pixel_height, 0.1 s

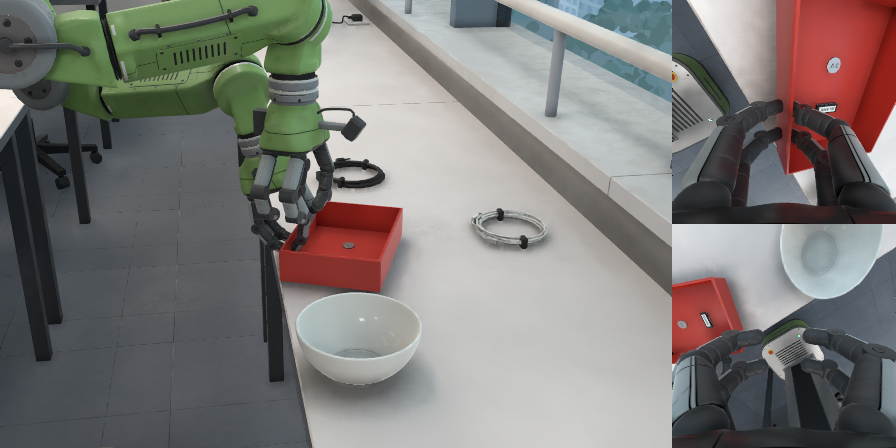R -48 410 913, 1 100 -6, -37 -5 -93, 38, tips 18 -27 130, 18 26 130, -18 26 130, -18 -26 130. L -62 529 1088, 29 95 -7, 93 -30 -22, 0, tips 18 6 146, 18 -7 145, -18 -8 145, -18 6 146. Camera 565, 0 42 91, 100 -1 0

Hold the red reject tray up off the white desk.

R295216156500500500501t500501499i500500500m500500500r500500500 L290231053500502499500t500474484i500536475m500536476r500464473
